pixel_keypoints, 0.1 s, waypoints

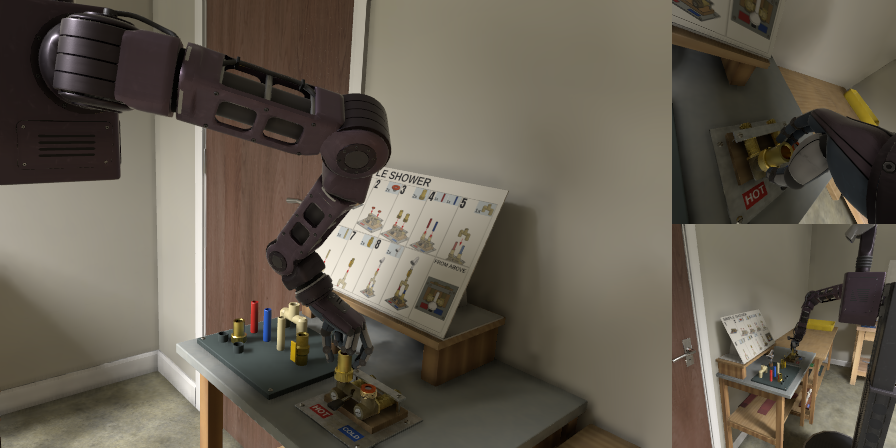R 14 225 932, -5 97 22, 97 11 -24, 33, tips 12 17 104, 21 62 105, 6 62 105, -8 35 50, -18 34 45. Base. Camera 513, 6 -97 -23

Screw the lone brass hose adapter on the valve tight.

R511598499492701479522694519t500499500i501500500m500500500r500499505l501500504 B500500500
